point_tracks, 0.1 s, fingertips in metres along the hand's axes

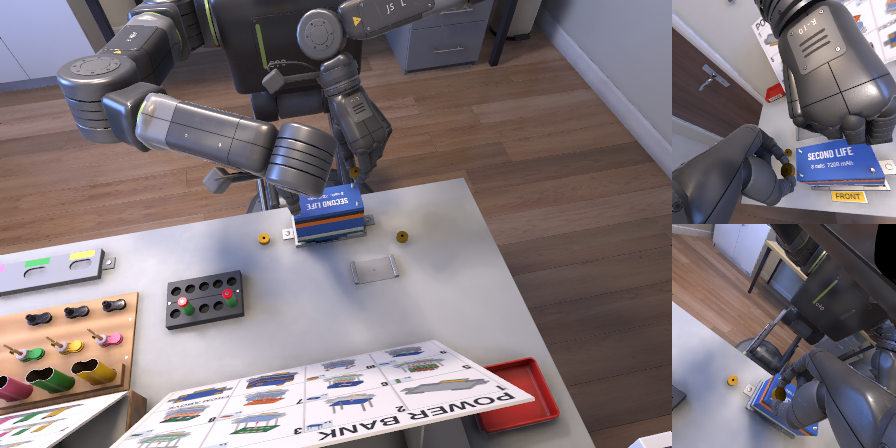R -70 -38 692, 3 58 81, -22 -79 57, 7, tips 16 31 124, 19 60 126, 7 45 63, -10 43 56, -22 41 51. L 34 -92 727, 3 58 81, -57 -66 49, 7, tips 15 -32 124, 16 -62 125, 6 -45 63, -11 -43 56, -22 -42 51. Base. Camera 669, -3 -58 -82
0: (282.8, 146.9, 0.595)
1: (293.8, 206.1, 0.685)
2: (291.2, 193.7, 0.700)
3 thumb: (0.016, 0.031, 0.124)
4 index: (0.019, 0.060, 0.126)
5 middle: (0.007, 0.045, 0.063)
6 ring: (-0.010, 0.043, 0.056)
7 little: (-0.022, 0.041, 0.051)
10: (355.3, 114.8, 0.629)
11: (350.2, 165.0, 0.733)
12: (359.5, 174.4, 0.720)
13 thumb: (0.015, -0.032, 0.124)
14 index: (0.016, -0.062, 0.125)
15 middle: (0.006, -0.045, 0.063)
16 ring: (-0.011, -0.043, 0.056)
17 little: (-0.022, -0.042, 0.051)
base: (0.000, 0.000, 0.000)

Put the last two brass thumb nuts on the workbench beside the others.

0: (273.4, 149.5, 0.588)
1: (282.9, 207.4, 0.680)
2: (285.8, 197.8, 0.691)
3 thumb: (0.019, 0.053, 0.116)
4 index: (0.020, 0.038, 0.116)
7 little: (-0.021, 0.041, 0.051)
10: (366.6, 113.9, 0.625)
11: (362.9, 165.0, 0.728)
12: (366.3, 173.2, 0.717)
13 thumb: (0.016, -0.042, 0.121)
14 index: (0.017, -0.053, 0.122)
17 little: (-0.021, -0.042, 0.051)
